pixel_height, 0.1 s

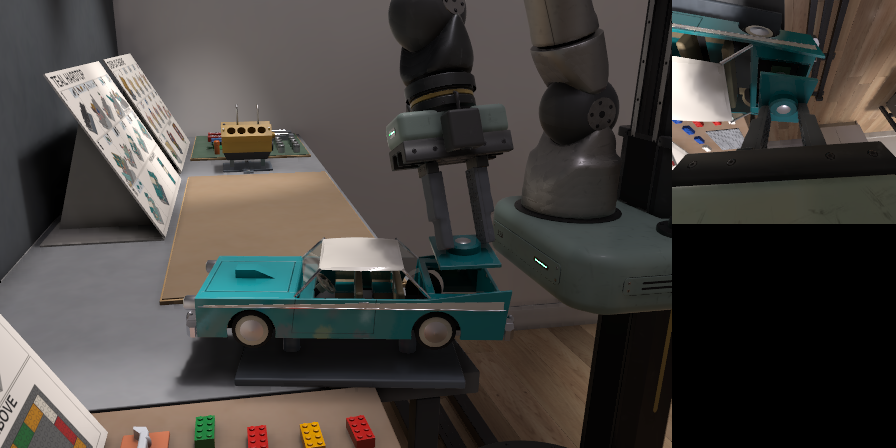R 125 188 566, 15 92 -37, 97 -6 25, 32. Base. Camera 323, 0 30 95, 100 0 0

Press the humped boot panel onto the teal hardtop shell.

R463244125500501500468 B500500500
